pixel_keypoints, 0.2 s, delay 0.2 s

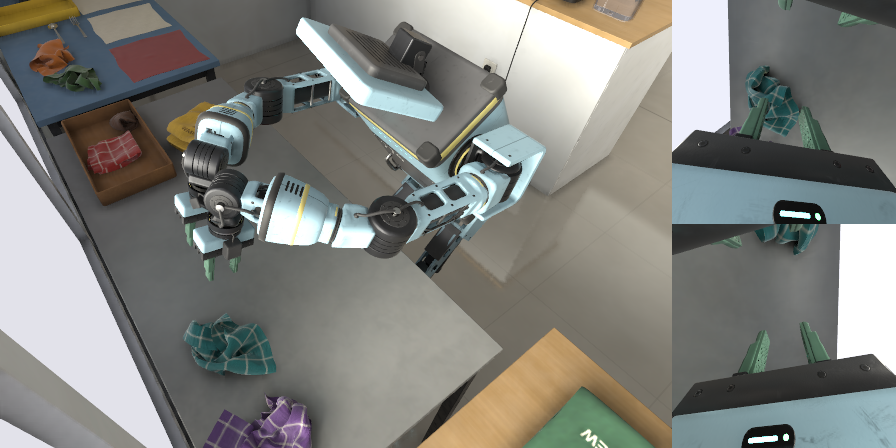R -303 28 1003, -23 74 63, -77 26 -58, 44. L -244 98 944, -21 74 64, 78 -26 57, 44. Base. Camera 954, 0 -65 -76

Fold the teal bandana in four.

R369456500 L389504500 B500523499
